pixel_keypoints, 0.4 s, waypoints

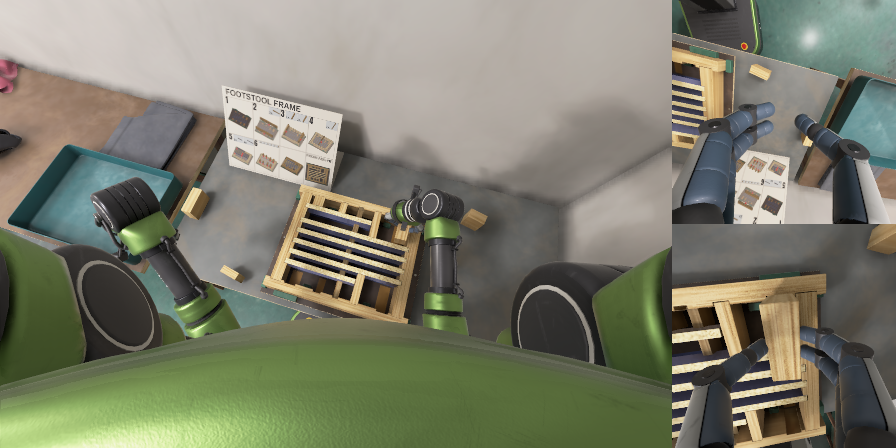R 211 1 894, 16 25 95, 94 24 -22, 30, tips 0 -24 145, 12 23 147, -12 23 146. L -419 39 697, 0 36 93, -99 -14 6, 22, tips 0 21 146, 12 -18 146, -12 -19 147. Base. Head 0 69. Camera 1778, 0 -36 -93

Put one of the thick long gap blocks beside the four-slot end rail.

R570481514561497509572501513t500522492i500480493m500480493 L293495501320520500334523501t500500500i500500500m500500500 B500500500
